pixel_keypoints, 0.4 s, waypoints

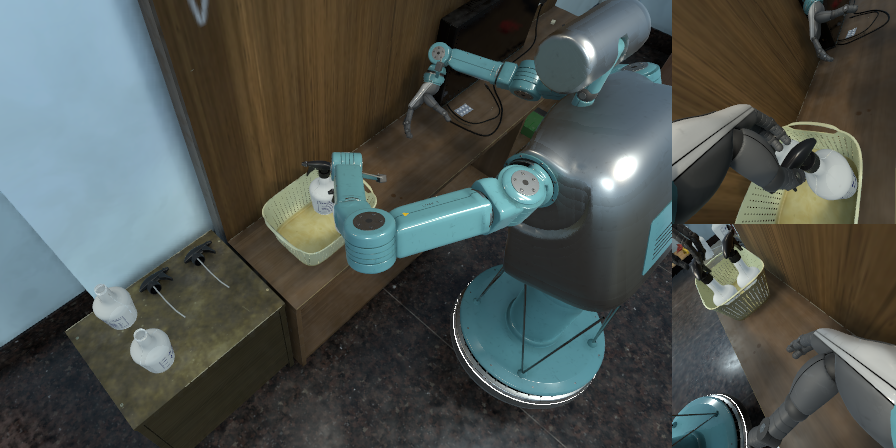R 289 -302 1543, 31 95 -1, -84 28 47, 96, tips 15 -19 119, 21 113 120, 4 112 122. L 28 -109 1333, 0 55 83, 10 83 -55, 41, tips 16 -19 125, 21 -75 126, 4 -75 125. Base. Camera 1225, 1 -57 -82

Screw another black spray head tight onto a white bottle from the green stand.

R573298465602347480569362473t500515505i500482505m500480503 L503386473514452472503401487t499528500i500473500m500473500 B500500500
